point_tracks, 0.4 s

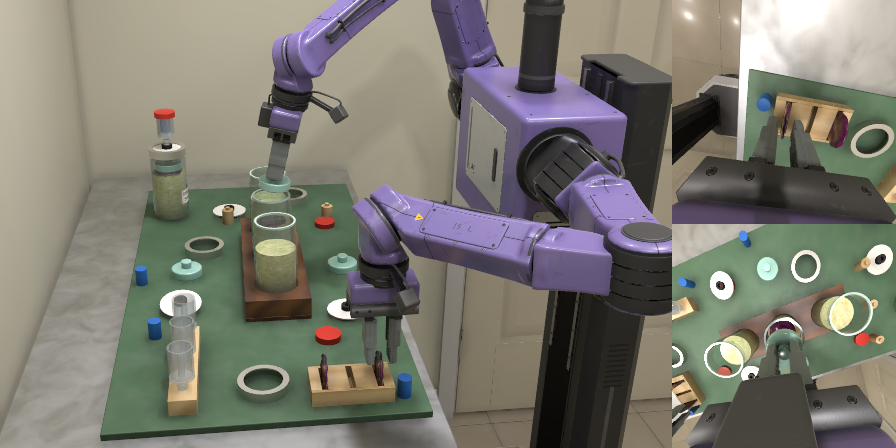R -106 -95 1496, -22 88 42, 5 -43 90, 18. L 64 184 1217, -1 91 41, -99 5 -12, 21. Base. Camera 735, 1 -92 -40
0: (288.1, 105.3, 1.445)
1: (273.7, 173.0, 1.479)
2: (276.1, 165.0, 1.513)
10: (382.0, 277.2, 1.169)
11: (365.3, 352.3, 1.215)
12: (393.7, 350.4, 1.220)
base: (0.000, 0.000, 0.000)

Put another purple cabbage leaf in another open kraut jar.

0: (287.5, 130.1, 1.461)
1: (273.5, 196.0, 1.498)
2: (275.5, 188.9, 1.527)
10: (382.0, 277.2, 1.168)
11: (365.2, 352.2, 1.215)
12: (393.6, 350.3, 1.220)
